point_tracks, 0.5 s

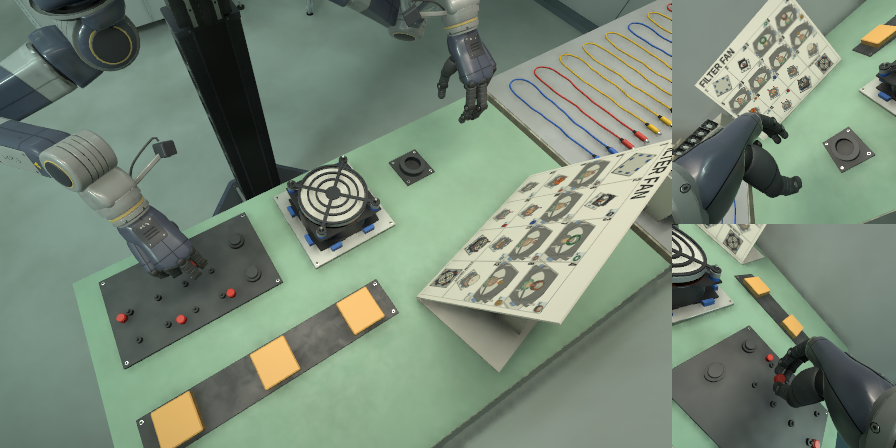R -263 69 641, 0 47 88, 72 61 -33, 8, tips 16 36 124, 24 60 125, 6 58 125, -10 42 56, -22 42 51. L 247 -251 738, 1 48 88, -51 -76 41, 62, tips 15 -8 124, 23 -85 125, 6 -85 125, -10 -40 66, -22 -39 60. Base. Camera 680, 0 -47 -88
0: (161.7, 231.0, 0.536)
1: (186.1, 256.0, 0.646)
2: (195.1, 265.8, 0.637)
3: (0.016, 0.036, 0.124)
4: (0.024, 0.060, 0.125)
5: (0.006, 0.058, 0.125)
6: (-0.010, 0.042, 0.056)
7: (-0.022, 0.042, 0.051)
10: (472.5, 51.5, 0.632)
11: (440.8, 91.6, 0.755)
12: (466.1, 115.6, 0.721)
13: (0.015, -0.008, 0.124)
14: (0.023, -0.085, 0.125)
15: (0.006, -0.085, 0.125)
16: (-0.010, -0.040, 0.066)
17: (-0.022, -0.039, 0.060)
base: (0.000, 0.000, 0.000)

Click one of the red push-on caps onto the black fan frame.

0: (215.0, 200.4, 0.521)
1: (231.9, 232.7, 0.630)
2: (239.1, 239.5, 0.624)
3: (0.017, 0.047, 0.121)
4: (0.023, 0.054, 0.123)
5: (0.006, 0.053, 0.123)
6: (-0.011, 0.042, 0.056)
10: (472.6, 51.4, 0.632)
11: (440.9, 91.5, 0.755)
12: (466.1, 115.5, 0.721)
17: (-0.022, -0.039, 0.059)
